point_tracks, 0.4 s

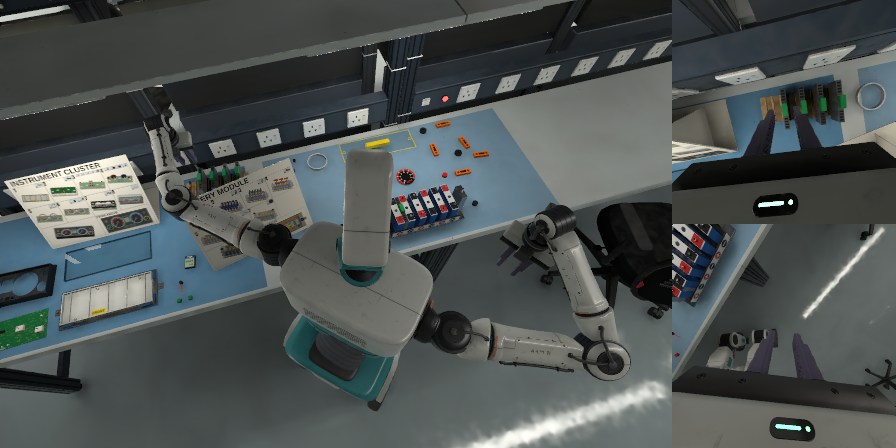R 485 118 994, 3 48 88, 73 59 -35, 33. L -569 -246 1365, -2 25 97, 98 -20 7, 34. Base. Camera 2004, -3 -48 -87
0: (525.9, 247.2, 0.889)
1: (498.7, 259.1, 1.003)
2: (515.8, 271.0, 0.985)
10: (174.7, 145.0, 1.249)
11: (194.8, 158.2, 1.367)
12: (180.6, 160.8, 1.363)
base: (0.000, 0.000, 0.000)

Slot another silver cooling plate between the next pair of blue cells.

10: (181.7, 156.0, 1.300)
11: (200.5, 167.7, 1.418)
12: (186.9, 170.2, 1.415)
